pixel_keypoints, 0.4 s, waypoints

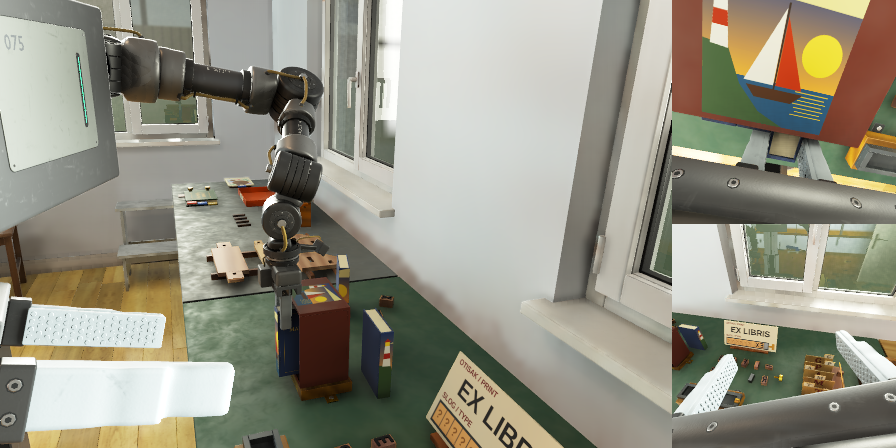R -89 68 254, 83 16 54, 54 2 -84, 110. L -103 185 953, -1 95 30, 32 29 -90, 27. Camera 611, 2 -96 -29

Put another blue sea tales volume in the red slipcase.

R090680504 L446554500452651489443627512
